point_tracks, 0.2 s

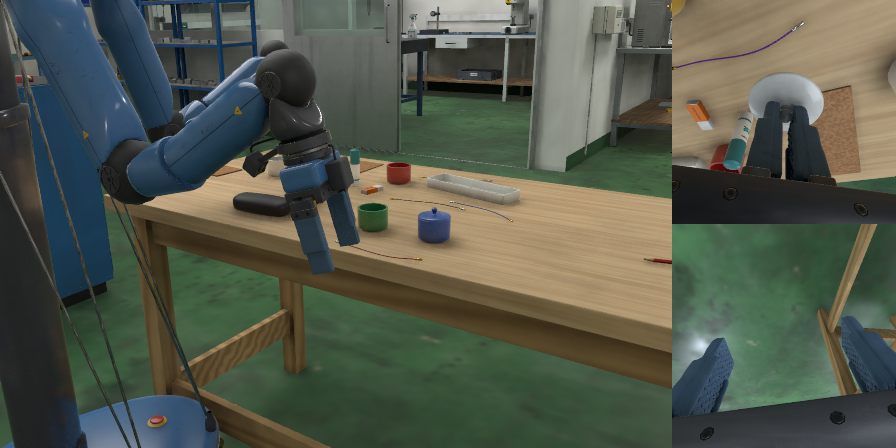R -1 33 858, 27 94 22, 33 -30 89, 94. L -88 -216 1698, 27 88 39, -39 -27 88, 10. Base. Camera 451, -3 -95 -31
0: (308.4, 160.1, 0.832)
1: (318.7, 263.9, 0.807)
2: (348.1, 234.3, 0.909)
10: (287.0, 95.0, 1.651)
11: (298.8, 138.5, 1.711)
12: (302.9, 140.4, 1.684)
base: (0.000, 0.000, 0.000)

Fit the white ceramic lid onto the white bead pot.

0: (308.5, 160.1, 0.832)
1: (318.7, 264.0, 0.807)
2: (348.1, 234.3, 0.909)
10: (278.8, 93.5, 1.691)
11: (290.2, 136.3, 1.749)
12: (293.3, 137.5, 1.733)
base: (0.000, 0.000, -0.001)
